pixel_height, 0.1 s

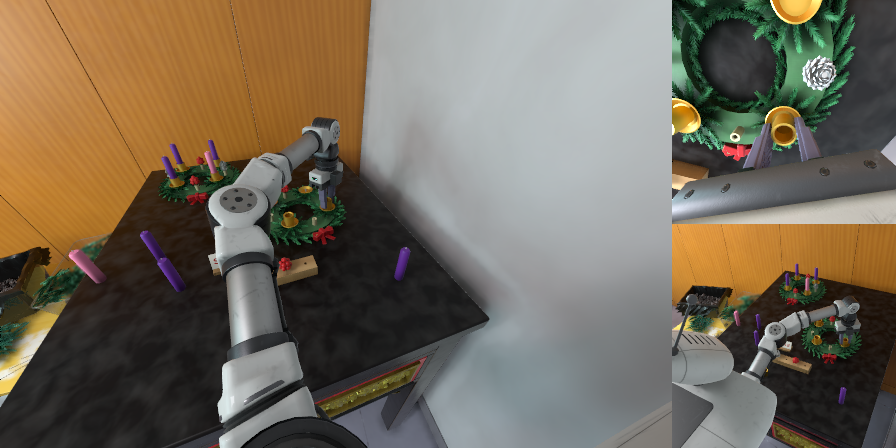R -28 408 638, 0 100 0, 58 0 82, 30. Base. Head -18 38. Camera 470, 0 62 79, 100 0 0

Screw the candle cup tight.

R327201062500559500470 B500500500
